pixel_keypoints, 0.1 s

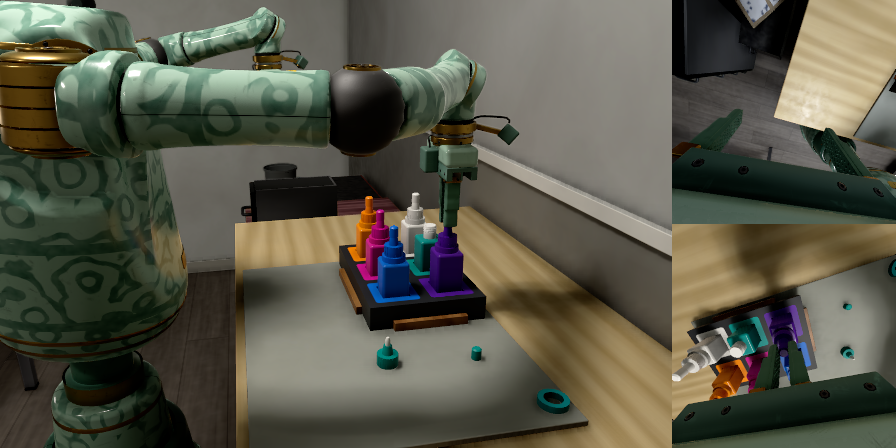R 178 -11 874, 2 94 33, 11 33 -94, 13. L -154 -247 1319, 3 94 33, 24 31 -92, 110. Base. Camera 449, -2 -94 -33

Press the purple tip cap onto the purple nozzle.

R614383503608492496612498510 L432268500
